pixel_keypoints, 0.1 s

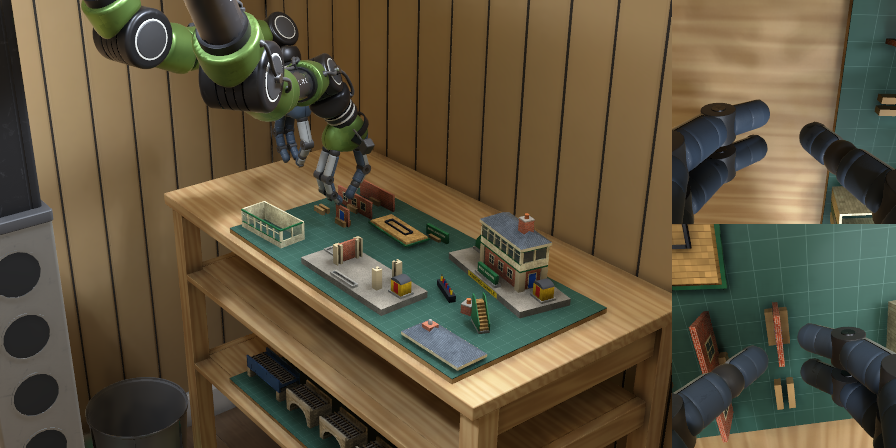R 12 -58 1925, -5 92 40, -81 20 -56, 18, tips 0 -18 146, 12 17 147, -12 17 147. L -80 -133 2045, 1 90 43, 53 36 -77, 18, tips 0 18 145, 12 -17 147, -12 -17 147. Base. Camera 862, -1 -90 -44

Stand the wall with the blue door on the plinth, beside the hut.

R508363502512452501498458503t500500500i500500500m500500500 L457311500462401502455394499t500499500i500500500m500500500 B500500500
